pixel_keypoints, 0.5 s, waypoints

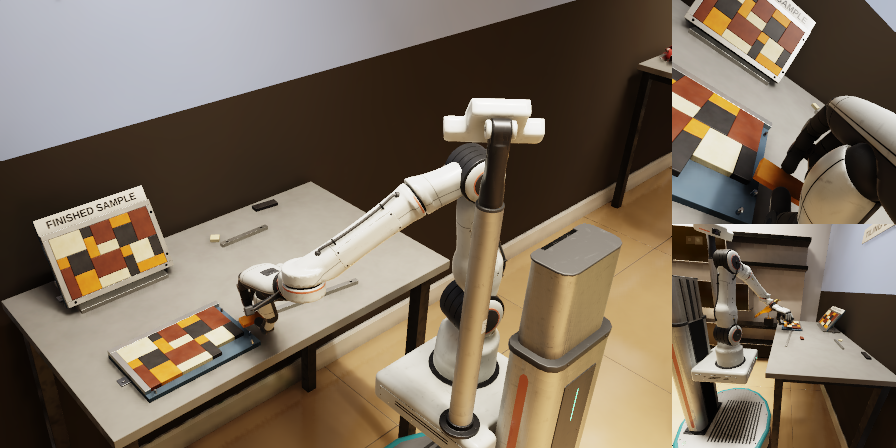R -188 219 1729, -14 72 68, -53 -63 57, 9, tips 24 44 154, 25 85 156, 9 63 89, -14 61 79, -31 59 72. Base. Camera 1982, 2 -86 -52

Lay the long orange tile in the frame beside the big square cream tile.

R408615472405671474400662470t501510496i502491495m500499500r500500500l501500501 B500500500
